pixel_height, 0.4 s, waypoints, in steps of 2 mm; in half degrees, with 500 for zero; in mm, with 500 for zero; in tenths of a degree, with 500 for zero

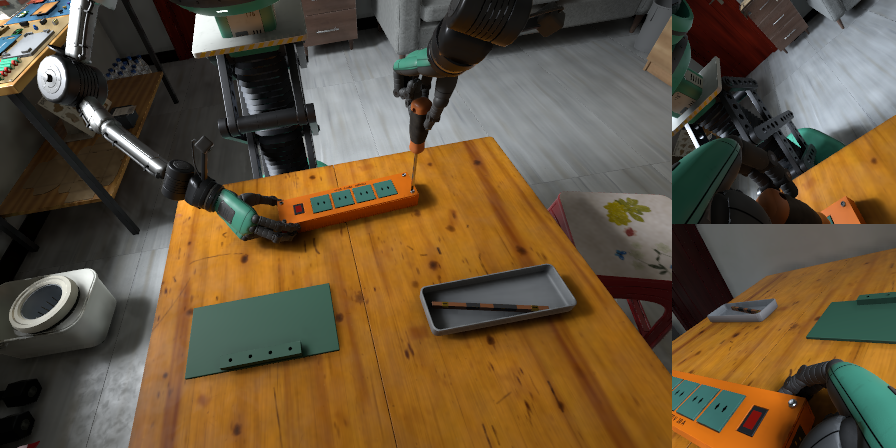R -162 532 477, 76 55 34, 40 1 -92, 68, tips 15 7 125, 24 91 125, 6 90 125, -10 43 56, -22 42 51. L 110 338 503, -9 100 3, 25 5 -97, 23, tips 16 -29 124, 24 -65 125, 6 -68 126, -10 -43 56, -21 -38 54. Base. Camera 1237, -8 77 64, 99 10 0

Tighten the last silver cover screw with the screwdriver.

R285215352500500500485t502529496i499484500m500484498r500499500l501499501 L422113450500405499486t500474491i498511496m500516494r501501500l501500500 B500500500
